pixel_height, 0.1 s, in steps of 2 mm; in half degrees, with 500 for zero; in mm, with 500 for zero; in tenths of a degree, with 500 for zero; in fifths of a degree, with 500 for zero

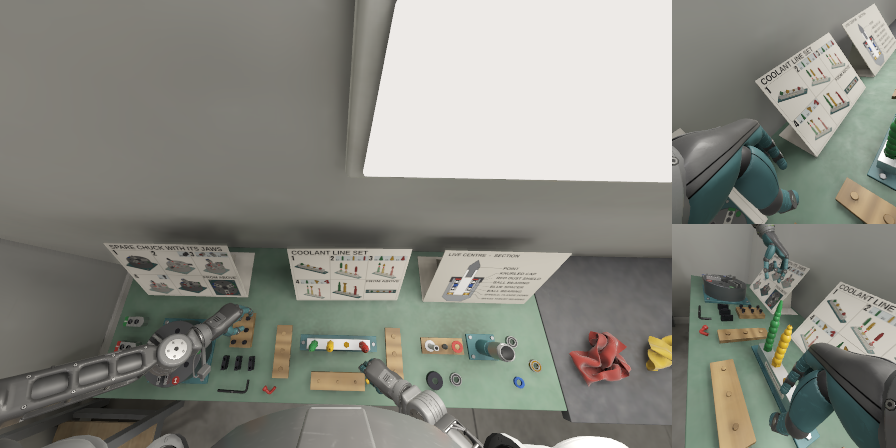R 103 863 -196, -20 96 -18, -67 0 74, 16, tips 15 25 124, 16 69 125, 6 43 74, -10 40 66. L -293 791 -30, 18 98 -11, -47 -1 -88, 18, tips 15 -23 124, 15 -70 126, 6 -43 74, -10 -41 66. Base. Head 0 69. Camera 1816, 0 93 36, 100 0 0

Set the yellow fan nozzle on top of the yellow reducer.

R376378457496521505499t500500500i500500500m500500500r500499499 L245320512500500500501t500500500i500500500m500500501r500500500 B500500500 E499500
